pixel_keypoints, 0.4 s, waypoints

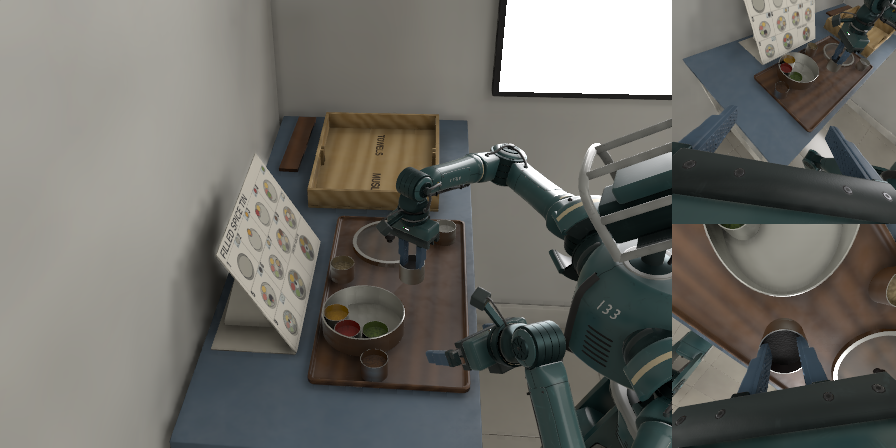R 172 88 1868, 3 83 56, -77 -34 54, 33. L 211 200 1383, -39 12 91, 85 -32 41, 110. Base. Camera 1257, -3 -82 -57

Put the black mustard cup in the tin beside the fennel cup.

R557524467566598468544583470 L665677500654654500593698500 B499500500
